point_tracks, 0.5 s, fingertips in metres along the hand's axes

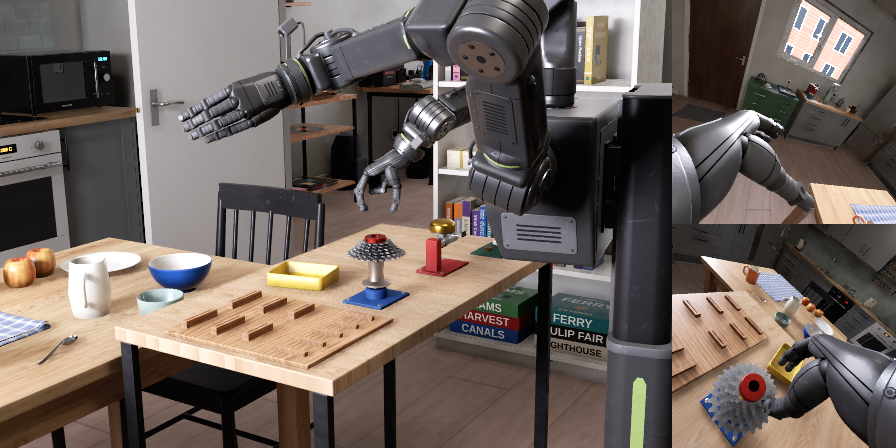R 84 -35 1822, -4 99 10, -95 -6 31, 47, tips 12 9 104, 20 69 106, 5 69 105, -9 34 55, -18 33 49. L -180 -150 1276, -82 38 44, 38 -22 90, 81, tips 13 10 103, 18 -89 104, 3 -89 105, -11 -90 102, -24 -88 86. Base. Camera 567, -3 -97 -23
0: (380.2, 144.4, 1.811)
1: (394.1, 206.3, 1.812)
2: (361.5, 204.3, 1.832)
3 thumb: (0.012, 0.009, 0.104)
4 index: (0.020, 0.069, 0.106)
5 middle: (0.005, 0.069, 0.105)
6 ring: (-0.009, 0.034, 0.055)
7 little: (-0.018, 0.033, 0.049)
10: (273.3, 75.7, 1.224)
11: (222.5, 110.2, 1.321)
12: (185.9, 118.7, 1.231)
13 thumb: (0.013, 0.010, 0.103)
14 index: (0.018, -0.089, 0.104)
15 middle: (0.003, -0.089, 0.105)
16 ring: (-0.011, -0.090, 0.102)
17 little: (-0.024, -0.088, 0.086)
base: (0.000, 0.000, 0.000)

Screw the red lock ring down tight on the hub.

0: (398.7, 128.8, 1.911)
1: (402.7, 182.4, 1.860)
2: (371.9, 180.6, 1.887)
6 ring: (-0.009, 0.034, 0.056)
7 little: (-0.017, 0.033, 0.050)
10: (274.4, 74.9, 1.225)
11: (223.6, 109.4, 1.323)
12: (187.1, 117.8, 1.232)
